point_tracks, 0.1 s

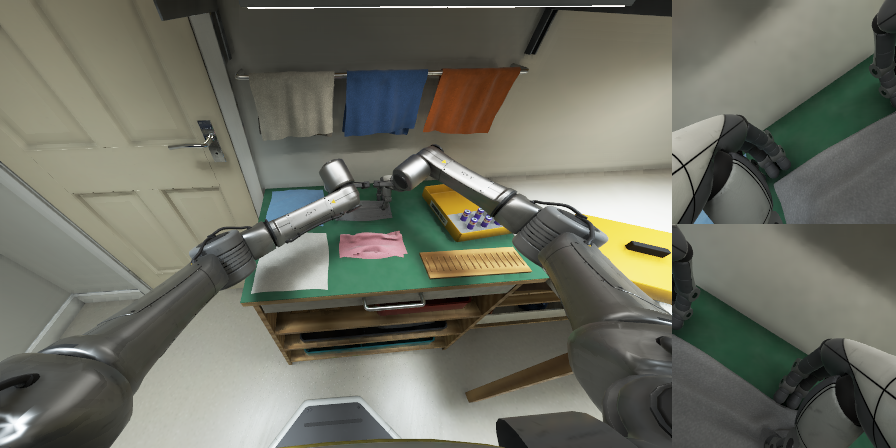R 174 -81 842, -6 68 73, -3 -74 68, 35, tips 15 27 133, 25 76 135, 7 80 135, -12 78 131. L 12 -73 834, 3 68 74, 10 73 -67, 64, tips 12 -10 134, 25 -90 135, 7 -90 135, -12 -91 131. Base. Head -4 45. Camera 563, 0 -70 -72
0: (388.8, 174.8, 0.754)
1: (382.6, 206.5, 0.824)
2: (380.2, 196.6, 0.861)
3: (0.015, 0.027, 0.133)
4: (0.025, 0.076, 0.135)
5: (0.007, 0.080, 0.135)
6: (-0.012, 0.078, 0.131)
10: (337.5, 176.7, 0.745)
11: (339.4, 211.3, 0.806)
12: (337.0, 196.1, 0.862)
13: (0.012, -0.010, 0.134)
14: (0.025, -0.090, 0.135)
15: (0.007, -0.090, 0.135)
16: (-0.012, -0.091, 0.131)
base: (0.000, 0.000, 0.000)
head: (-0.064, 0.792)

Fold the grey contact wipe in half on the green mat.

0: (388.7, 175.0, 0.754)
1: (382.9, 208.3, 0.818)
2: (379.7, 195.4, 0.866)
3: (0.013, 0.016, 0.134)
4: (0.024, 0.084, 0.136)
5: (0.007, 0.085, 0.136)
6: (-0.011, 0.086, 0.131)
10: (337.7, 177.1, 0.744)
11: (339.8, 212.3, 0.802)
12: (337.1, 195.8, 0.864)
13: (0.011, -0.005, 0.133)
14: (0.025, -0.092, 0.135)
15: (0.007, -0.092, 0.135)
16: (-0.012, -0.094, 0.131)
